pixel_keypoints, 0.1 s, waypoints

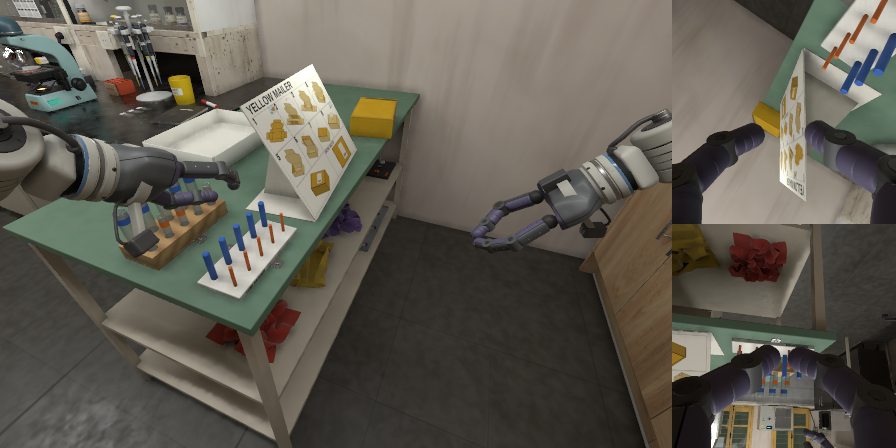R 227 20 478, -69 46 55, -21 61 -77, 4, tips 0 -10 146, 0 10 146. L -165 -48 437, 43 2 90, -84 36 40, 26, tips 0 22 146, 0 -21 147. Base. Head -3 38. Camera 463, 0 -78 -62

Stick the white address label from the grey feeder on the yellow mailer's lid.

R728457498641508501644526494t500500500i500501500 L293429500369459502394437497t500500500i500500500 B504531483 E501500
